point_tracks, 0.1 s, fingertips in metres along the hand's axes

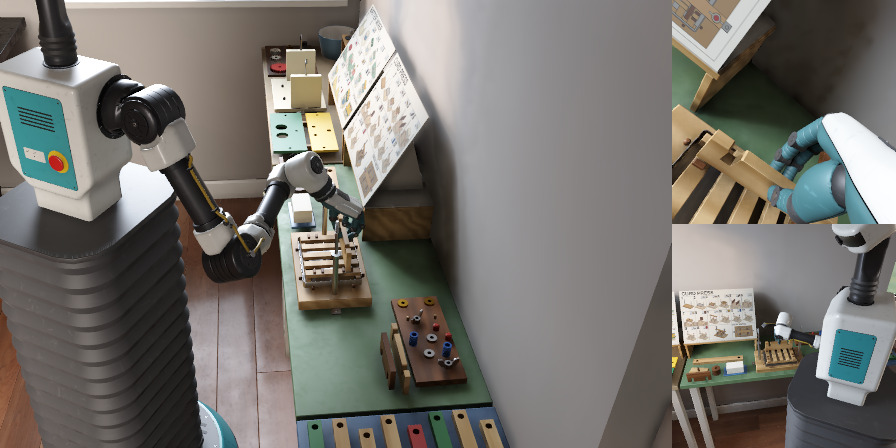R 23 23 1851, -4 84 54, 99 -5 14, 8, tips 14 35 125, 24 57 125, 6 57 125, -10 43 56, -22 42 51. Base. Camera 1195, 3 -82 -57
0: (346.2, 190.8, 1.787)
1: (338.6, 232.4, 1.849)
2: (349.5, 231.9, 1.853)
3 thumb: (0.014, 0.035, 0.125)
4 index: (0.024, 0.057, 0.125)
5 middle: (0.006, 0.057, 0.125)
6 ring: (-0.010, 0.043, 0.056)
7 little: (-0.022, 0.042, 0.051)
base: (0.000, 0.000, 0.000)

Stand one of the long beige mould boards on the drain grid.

0: (345.5, 192.0, 1.790)
1: (339.7, 233.6, 1.853)
2: (347.5, 233.2, 1.856)
3 thumb: (0.014, 0.046, 0.121)
4 index: (0.023, 0.052, 0.123)
5 middle: (0.006, 0.051, 0.122)
7 little: (-0.021, 0.042, 0.051)
